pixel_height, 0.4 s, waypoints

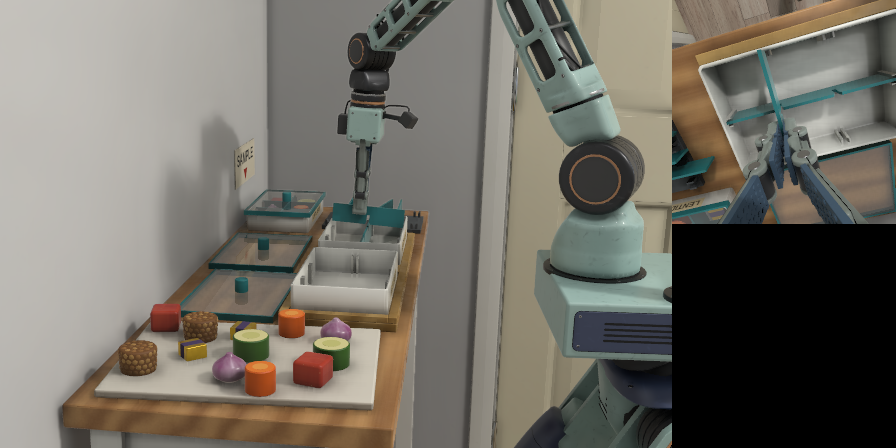R 50 362 1634, -5 100 0, -14 -1 -99, 2. Base. Camera 459, 0 24 97, 100 -1 0

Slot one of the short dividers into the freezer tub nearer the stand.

R358214075500499494498
